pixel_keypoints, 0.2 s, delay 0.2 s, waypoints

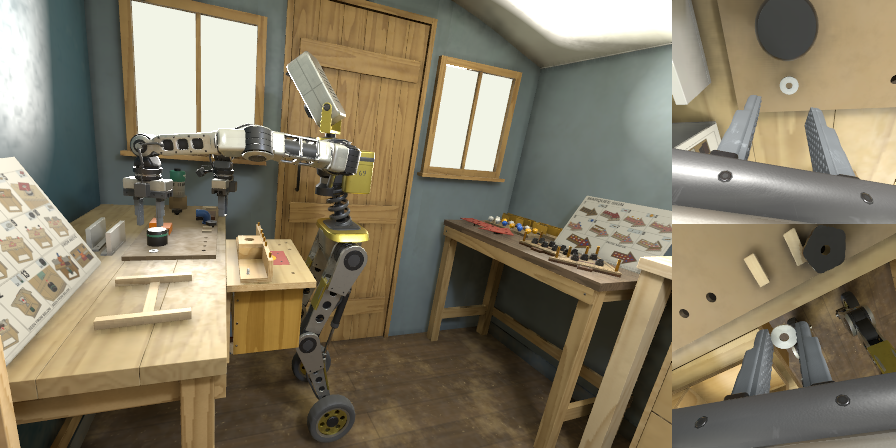R -403 -42 1157, -9 96 25, -6 -25 97, 22. L -524 -7 916, -10 96 25, 99 8 7, 42. Base. Camera 1251, 10 -96 -25

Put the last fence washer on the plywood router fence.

R398440468396492478398490460 L317454511330517511307514511 B500500500
